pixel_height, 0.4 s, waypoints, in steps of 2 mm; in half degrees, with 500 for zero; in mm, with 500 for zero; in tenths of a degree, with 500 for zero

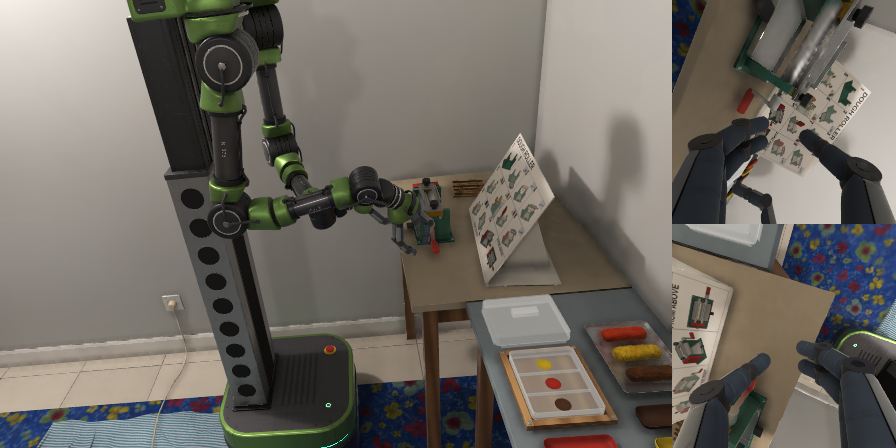R 130 733 1120, 27 96 -2, -89 24 -39, 28, tips 0 -23 146, 12 22 147, -12 22 147. L 104 708 1279, 90 43 6, 36 -82 45, 33, tips 0 26 146, 12 -25 146, -12 -25 147. Base. Camera 1659, -6 50 86, 99 12 0

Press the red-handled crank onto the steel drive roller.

done
